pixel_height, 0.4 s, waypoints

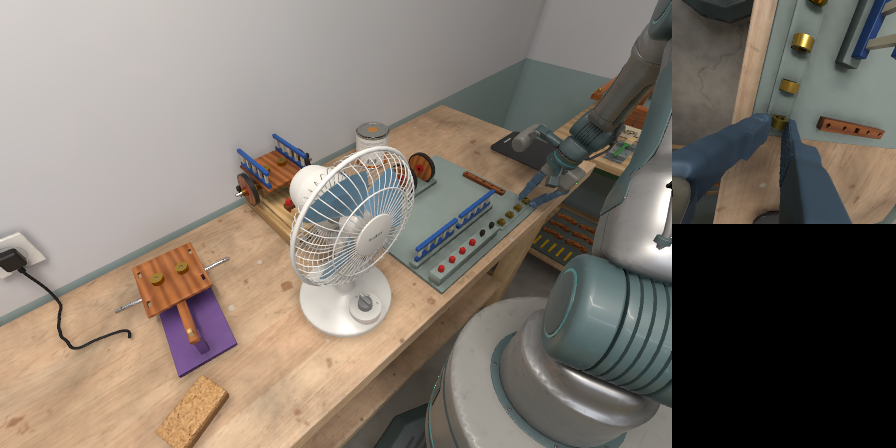R 515 629 728, -19 96 22, -61 -30 73, 17. Base. Camera 658, -3 70 71, 100 4 0

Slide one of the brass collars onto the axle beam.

R526190046500500500496 B500500500
